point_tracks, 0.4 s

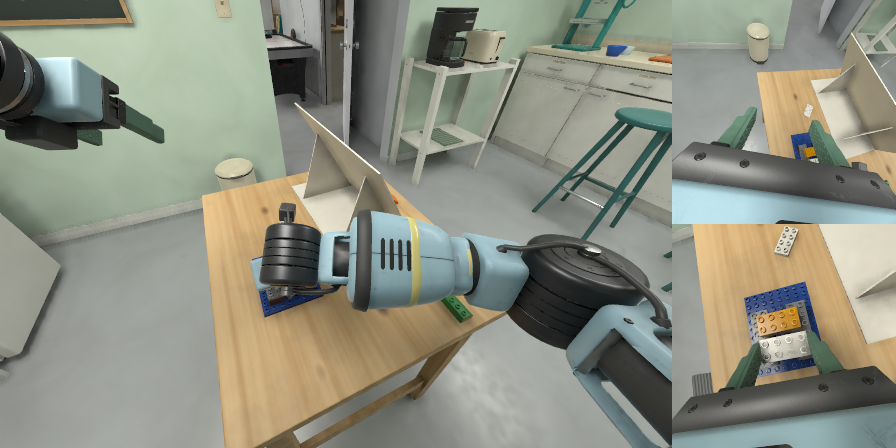R -97 97 504, -20 27 94, 93 -25 27, 62. L -286 -120 337, -3 1 100, 100 -5 3, 74. Base. Camera 479, 0 -74 -67
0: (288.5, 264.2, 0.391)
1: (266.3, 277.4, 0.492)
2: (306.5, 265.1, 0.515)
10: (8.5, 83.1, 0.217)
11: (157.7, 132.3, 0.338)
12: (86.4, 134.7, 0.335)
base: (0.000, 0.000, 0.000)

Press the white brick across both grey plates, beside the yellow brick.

0: (287.2, 263.7, 0.394)
1: (267.6, 276.1, 0.497)
2: (303.0, 265.1, 0.517)
10: (8.6, 83.3, 0.217)
11: (157.7, 132.3, 0.338)
12: (86.4, 134.8, 0.336)
